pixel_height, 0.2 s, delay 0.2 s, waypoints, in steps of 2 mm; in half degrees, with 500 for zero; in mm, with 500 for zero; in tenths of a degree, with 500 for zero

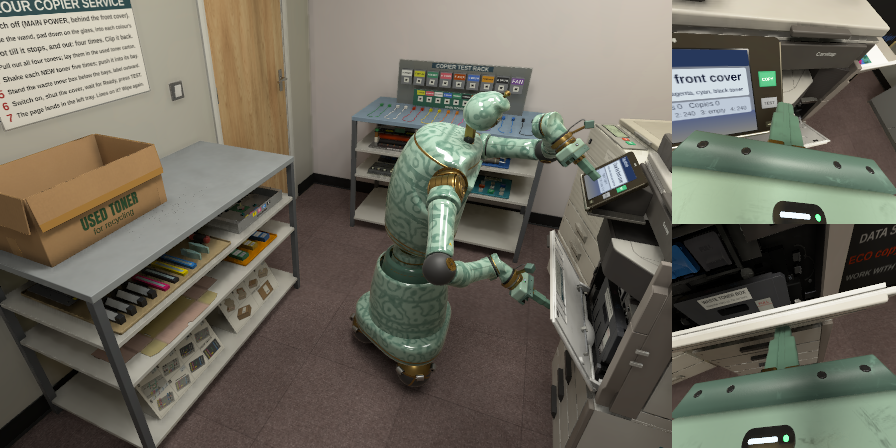R 684 903 1031, 82 44 -36, -41 0 -91, 0. L 785 514 1165, 59 57 -57, -69 0 -72, 0. Base. Camera 1629, 0 50 86, 100 0 0

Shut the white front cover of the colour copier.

R581301383492500483500 L594175557500501501501 B500500500
